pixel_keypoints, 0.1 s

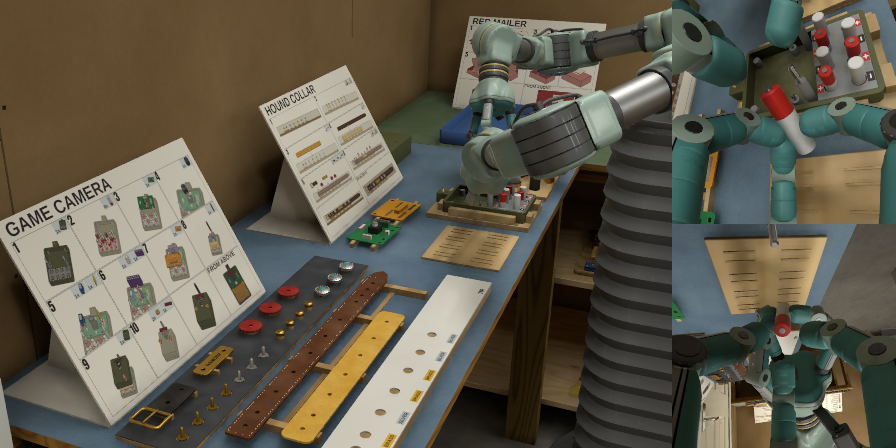R 308 -144 1653, -9 97 -22, 64 -12 -76, 26, tips 0 -21 147, 18 11 147, -18 10 146. L 295 -83 1646, 13 14 98, 99 6 -14, 7, tips 0 20 132, 5 -4 132, -7 -4 132. Base. Camera 663, 0 -92 -38

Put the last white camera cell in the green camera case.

R654308500642394501662388499i500500500m500500500 L650418500652437501641436500t500492495i489508491m510506492 B500500500
